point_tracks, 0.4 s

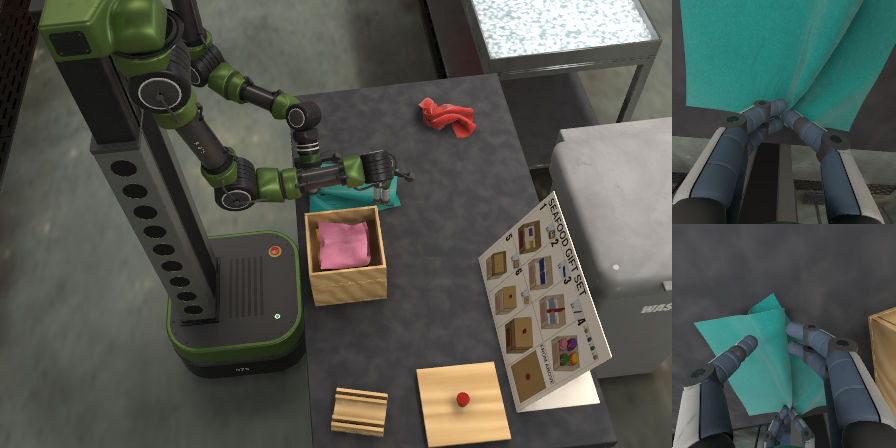R 134 -79 1902, 8 53 84, -24 83 -50, 32, tips 0 -38 145, 12 11 147, -12 10 147. L -62 -101 1972, 7 57 82, 10 81 -58, 0, tips 0 6 147, 12 -5 147, -12 -7 147. Base. Camera 1566, -7 -58 -81
0: (382.5, 168.4, 1.801)
1: (385.5, 186.8, 1.915)
2: (381.7, 202.1, 1.889)
3: (0.000, -0.038, 0.145)
4: (0.012, 0.011, 0.147)
5: (-0.012, 0.010, 0.147)
10: (308.8, 160.3, 1.874)
11: (313.5, 190.2, 1.967)
12: (312.9, 184.8, 1.978)
13: (0.000, 0.006, 0.147)
14: (0.012, -0.005, 0.147)
15: (-0.012, -0.007, 0.147)
base: (0.000, 0.000, 0.000)

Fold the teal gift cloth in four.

0: (382.7, 169.8, 1.803)
1: (385.5, 188.4, 1.917)
2: (381.9, 203.0, 1.892)
3: (0.000, -0.039, 0.145)
4: (0.012, 0.008, 0.146)
5: (-0.012, 0.008, 0.146)
10: (308.8, 160.3, 1.874)
11: (313.4, 190.3, 1.966)
12: (312.9, 184.8, 1.978)
13: (0.000, -0.006, 0.141)
14: (0.012, 0.004, 0.144)
15: (-0.012, 0.003, 0.143)
